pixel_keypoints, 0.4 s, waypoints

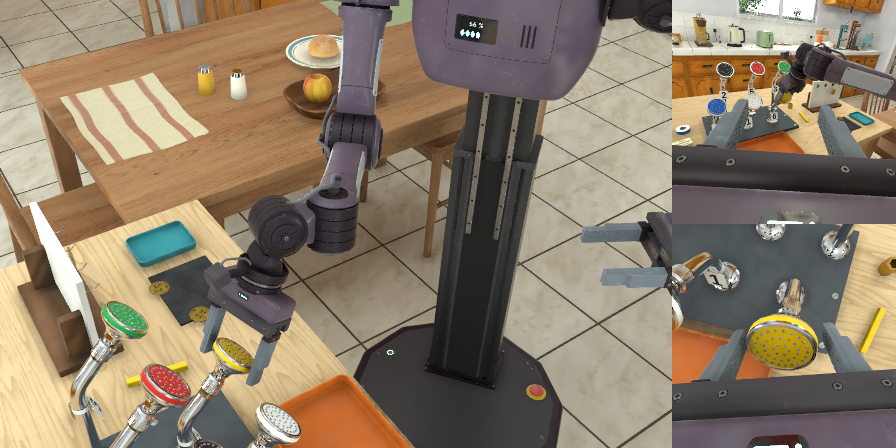R -146 189 1054, -34 89 30, -79 -44 42, 77. L 331 39 946, -100 3 -4, -5 -62 78, 71. Camera 972, 0 -79 -62

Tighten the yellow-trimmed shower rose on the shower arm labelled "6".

R434593510423728511367672489 L853541500
